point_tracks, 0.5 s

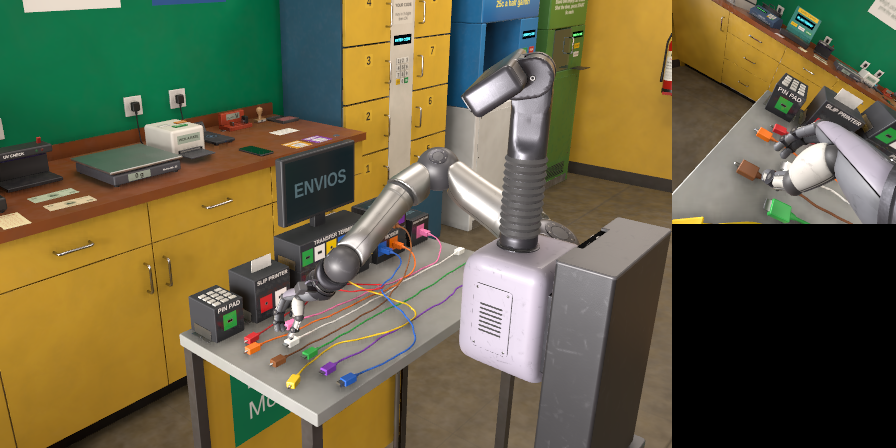R -103 219 1372, -26 96 14, -62 -27 74, 26, tips 13 20 105, 20 59 106, 5 59 106, -8 34 56. Base. Camera 1617, -1 -93 -36
0: (299.5, 273.9, 1.356)
1: (291.4, 333.3, 1.355)
2: (278.8, 324.6, 1.389)
3: (0.013, 0.020, 0.105)
4: (0.020, 0.059, 0.106)
5: (0.005, 0.059, 0.106)
6: (-0.008, 0.034, 0.056)
base: (0.000, 0.000, 0.000)

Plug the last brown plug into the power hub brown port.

0: (298.9, 283.7, 1.360)
1: (290.0, 342.8, 1.359)
2: (277.6, 333.7, 1.393)
